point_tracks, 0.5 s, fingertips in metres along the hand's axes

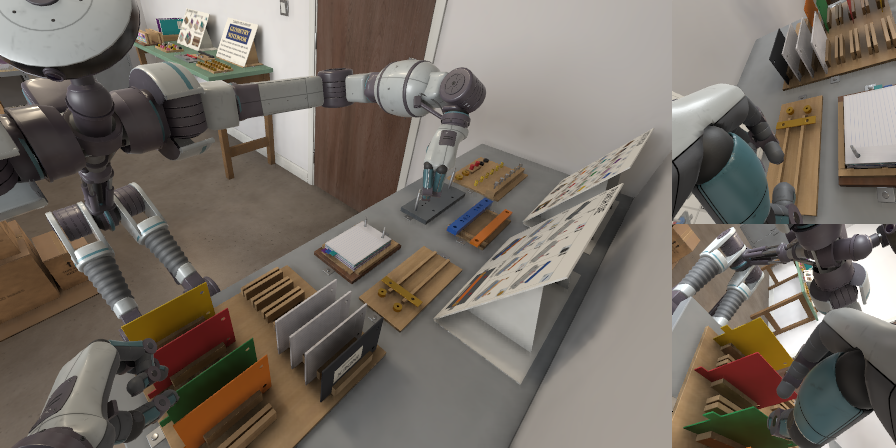R -233 214 424, 27 38 89, -52 -72 46, 5, tips 21 40 153, 24 76 155, 9 55 93. L 229 -75 802, -6 79 62, 30 -58 76, 12, tips 24 -35 133, 26 -81 135, 8 -54 93. Base. Camera 584, 6 -78 -62
0: (68.0, 393.1, 0.318)
1: (161.8, 393.7, 0.418)
2: (156.7, 375.5, 0.430)
3 thumb: (0.021, 0.040, 0.153)
4 index: (0.024, 0.076, 0.155)
5 middle: (0.009, 0.055, 0.093)
10: (438.6, 148.8, 0.728)
11: (426.9, 190.1, 0.814)
12: (425.8, 196.5, 0.790)
13 thumb: (0.024, -0.035, 0.133)
14 index: (0.026, -0.081, 0.135)
15 middle: (0.008, -0.054, 0.093)
base: (0.000, 0.000, 0.000)

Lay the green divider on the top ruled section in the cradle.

0: (73.0, 397.3, 0.323)
1: (164.2, 396.7, 0.424)
2: (159.2, 379.0, 0.436)
3 thumb: (0.022, 0.040, 0.153)
5 middle: (0.009, 0.054, 0.093)
10: (438.7, 148.9, 0.728)
11: (427.0, 190.1, 0.814)
12: (425.9, 196.6, 0.790)
15 middle: (0.008, -0.055, 0.092)
